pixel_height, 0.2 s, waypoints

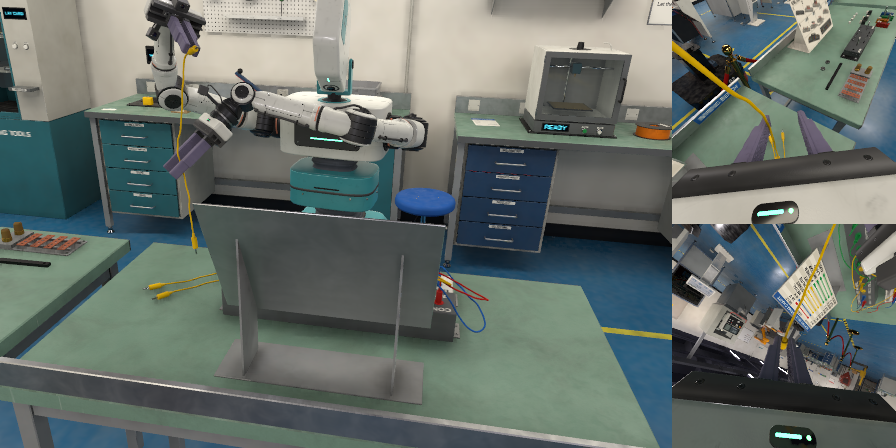R -317 120 1248, 42 41 -81, 76 33 56, 13. L -398 419 1308, -66 65 -38, -50 0 87, 50. Base. Camera 725, 1 39 92, 100 -3 0

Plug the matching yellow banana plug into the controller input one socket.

R189047605500500500488 L173177282500500500469 B500500500
